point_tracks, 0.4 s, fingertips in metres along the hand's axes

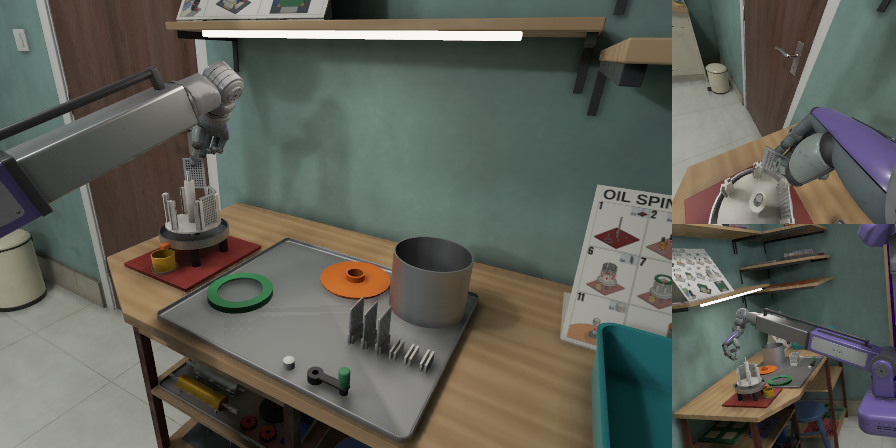R -341 -153 971, -40 88 26, -15 -34 93, 0, tips 15 39 122, 21 53 120, 4 53 121, -9 31 78, -18 32 70. Base. Camera 484, 3 -92 -39
0: (209.6, 112.1, 0.941)
1: (192.8, 160.2, 0.962)
2: (194.2, 158.6, 0.981)
3 thumb: (0.015, 0.039, 0.122)
4 index: (0.021, 0.053, 0.120)
5 middle: (0.004, 0.053, 0.121)
6 ring: (-0.009, 0.031, 0.078)
7 little: (-0.018, 0.032, 0.070)
base: (0.000, 0.000, 0.000)

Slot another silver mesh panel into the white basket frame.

0: (210.0, 115.9, 0.943)
1: (193.2, 163.8, 0.965)
2: (194.7, 162.1, 0.984)
3 thumb: (0.016, 0.048, 0.119)
4 index: (0.020, 0.048, 0.118)
5 middle: (0.004, 0.049, 0.119)
6 ring: (-0.009, 0.031, 0.079)
7 little: (-0.018, 0.032, 0.071)
